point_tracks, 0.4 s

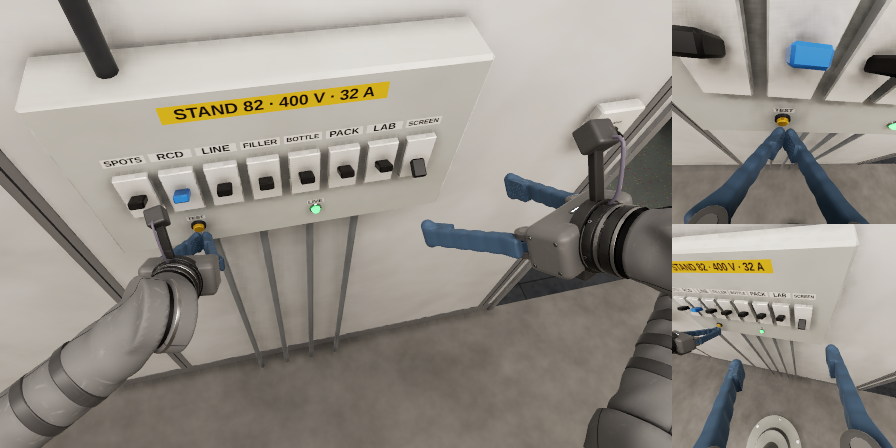R 172 -18 531, -43 -18 88, 84 -44 32, 124. L -227 32 724, -10 -29 95, 100 -5 9, 0. Camera 1769, 4 -54 -84
0: (561.0, 226.8, 0.425)
1: (429.3, 234.2, 0.508)
2: (514.8, 184.8, 0.554)
10: (183.6, 269.7, 0.610)
11: (206.7, 241.7, 0.725)
12: (194.6, 242.3, 0.723)

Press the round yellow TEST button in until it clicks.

0: (560.8, 226.8, 0.425)
1: (429.2, 234.2, 0.508)
2: (514.6, 184.9, 0.554)
10: (182.7, 257.7, 0.620)
11: (205.7, 231.9, 0.735)
12: (193.7, 232.5, 0.733)
